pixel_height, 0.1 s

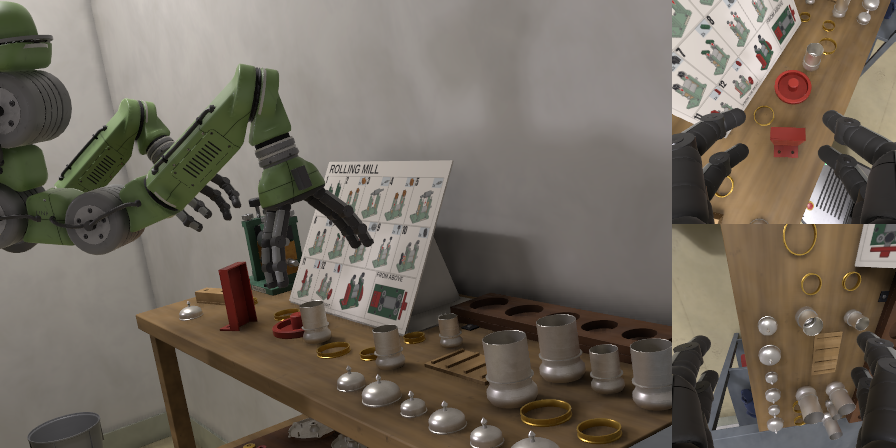R -68 246 1221, 20 98 -5, 84 -14 52, 126, tips 18 -74 147, 18 74 147, -18 74 147, -18 -74 147. L -268 207 1620, 52 78 -33, -54 1 -84, 68, tips 19 42 147, 18 -42 147, -18 -42 147, -18 42 147. Base. Camera 430, -3 16 99, 98 17 0

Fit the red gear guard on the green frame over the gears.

R318257183500500500500i500500500m500500500r500500500 L217234181499500501501t500500499i500500500m500499500r500500500 B500500500
